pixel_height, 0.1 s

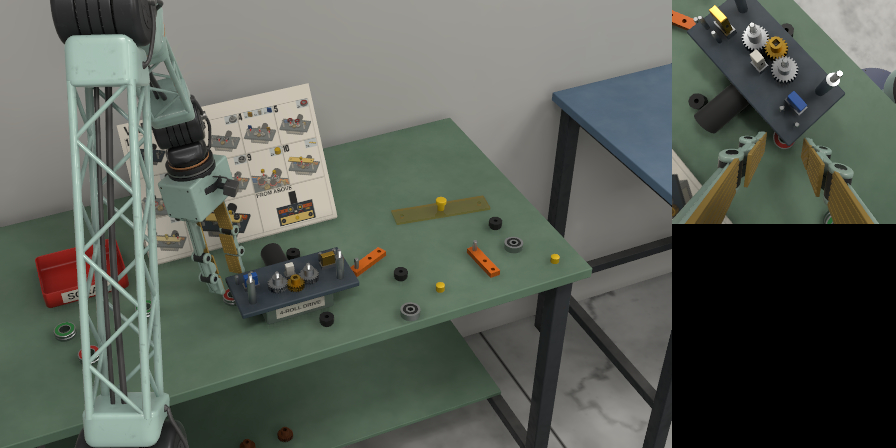R -265 1232 1443, 16 98 -8, -48 0 -88, 58. Base. Camera 1298, -2 61 79, 100 4 0

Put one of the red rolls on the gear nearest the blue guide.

R226279047500500500494 B500500500
